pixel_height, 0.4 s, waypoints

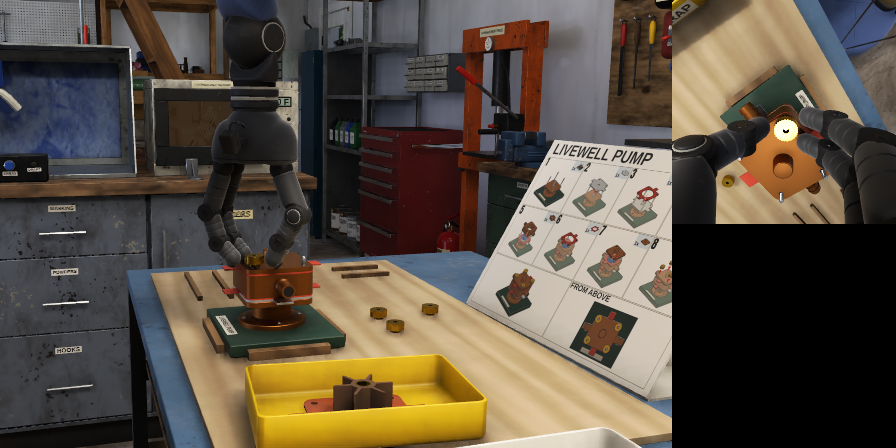R -101 195 982, 0 100 0, -93 0 36, 28, tips 0 -26 177, 15 24 178, -15 25 178. Base. Camera 331, 0 16 99, 100 -1 0

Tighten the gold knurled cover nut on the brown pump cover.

R255248137500411500501t500500500i500500500m500500500 B500500500
